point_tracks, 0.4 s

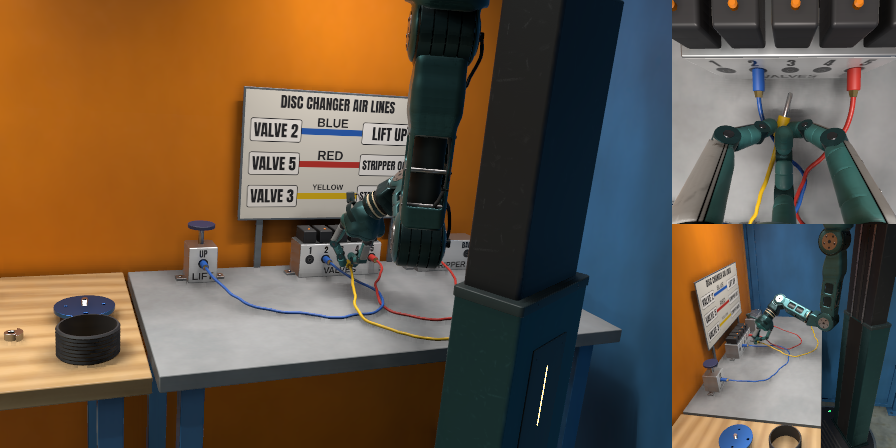R 36 89 1517, -21 81 55, 96 28 -4, 10, tips 0 -18 153, 9 5 151, 10 -6 134. Base. Camera 1356, 8 -97 -24
0: (363.3, 219.3, 1.451)
1: (344.4, 260.2, 1.518)
2: (357.1, 264.0, 1.517)
3: (0.000, -0.018, 0.153)
4: (0.009, 0.005, 0.151)
5: (0.010, -0.006, 0.134)
base: (0.000, 0.000, 0.000)

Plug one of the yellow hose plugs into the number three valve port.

0: (363.1, 221.0, 1.468)
1: (346.8, 261.9, 1.535)
2: (355.2, 264.5, 1.534)
3: (0.000, -0.008, 0.149)
4: (-0.003, -0.002, 0.143)
5: (0.009, -0.006, 0.134)
